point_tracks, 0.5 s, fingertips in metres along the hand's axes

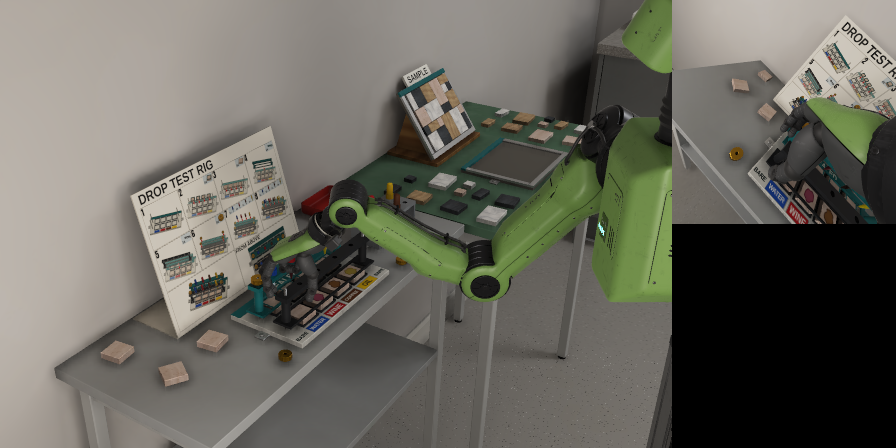R -84 129 1592, 0 88 47, -96 -13 24, 60, tips 15 12 124, 23 87 125, 6 86 125, -10 40 66. Base. Camera 972, 0 -88 -47
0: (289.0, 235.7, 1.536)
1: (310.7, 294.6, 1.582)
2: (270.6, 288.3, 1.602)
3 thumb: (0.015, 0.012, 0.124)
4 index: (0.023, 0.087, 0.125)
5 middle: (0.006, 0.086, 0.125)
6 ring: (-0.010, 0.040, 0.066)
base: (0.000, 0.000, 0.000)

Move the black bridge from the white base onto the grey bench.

0: (289.7, 226.7, 1.538)
1: (306.8, 285.3, 1.586)
2: (276.6, 280.1, 1.602)
3 thumb: (0.015, 0.018, 0.124)
4 index: (0.023, 0.074, 0.125)
5 middle: (0.006, 0.075, 0.125)
